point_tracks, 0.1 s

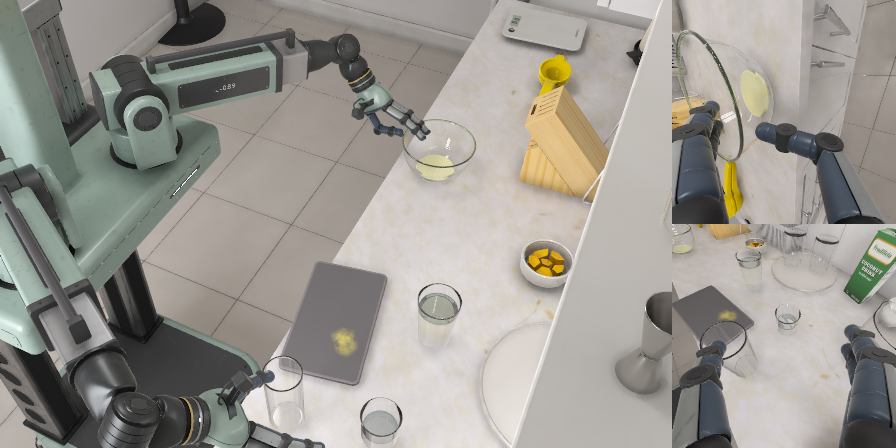R -69 273 1018, 74 13 66, 49 57 -66, 126, tips 0 -75 146, 12 74 147, -12 74 147. L 142 -197 1646, 52 77 37, -68 12 72, 42, tips 0 -18 124, 12 -77 145, -12 -77 145. Camera 2018, 0 -68 -73
0: (215.8, 417.7, 0.939)
1: (265.0, 376.7, 1.066)
2: (310.6, 452.9, 0.970)
3: (0.000, -0.075, 0.146)
4: (0.012, 0.074, 0.147)
5: (-0.012, 0.074, 0.147)
10: (370.2, 95.3, 1.602)
11: (386.4, 141.2, 1.668)
12: (406.3, 135.7, 1.623)
13: (0.000, -0.018, 0.124)
14: (0.012, -0.077, 0.145)
15: (-0.012, -0.077, 0.145)

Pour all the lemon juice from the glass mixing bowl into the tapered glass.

0: (215.8, 417.9, 0.938)
1: (265.0, 376.8, 1.066)
2: (310.6, 452.9, 0.970)
10: (375.2, 104.3, 1.611)
11: (391.1, 149.5, 1.678)
12: (411.1, 144.3, 1.633)
14: (0.012, -0.077, 0.146)
15: (-0.012, -0.077, 0.146)
